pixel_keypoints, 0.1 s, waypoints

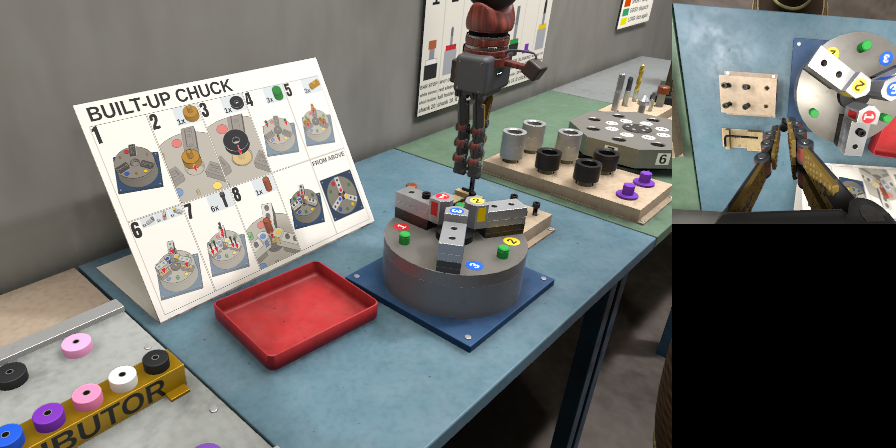R 222 -100 952, -1 88 47, -63 36 -69, 11. Camera 507, 1 -88 -47

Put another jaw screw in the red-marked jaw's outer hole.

R598254420593371422589377426
